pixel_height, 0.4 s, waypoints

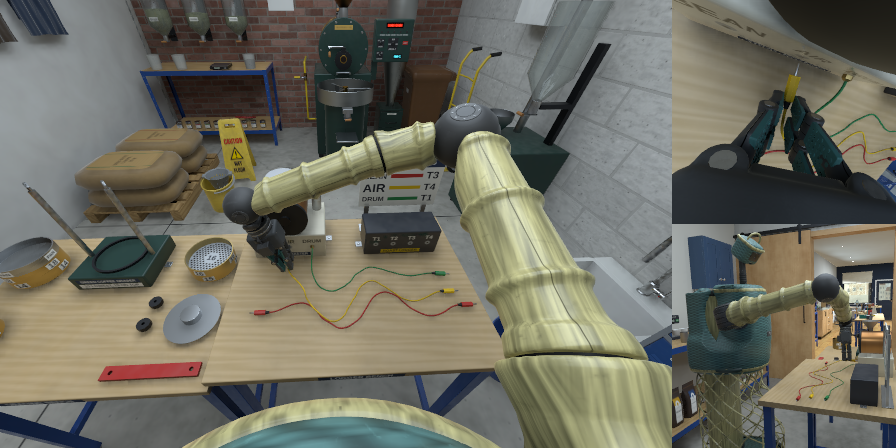R -148 572 489, 29 95 10, 96 -29 5, 13. Base. Camera 635, 0 66 75, 100 0 0

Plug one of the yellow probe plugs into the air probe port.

R285257063500500500487
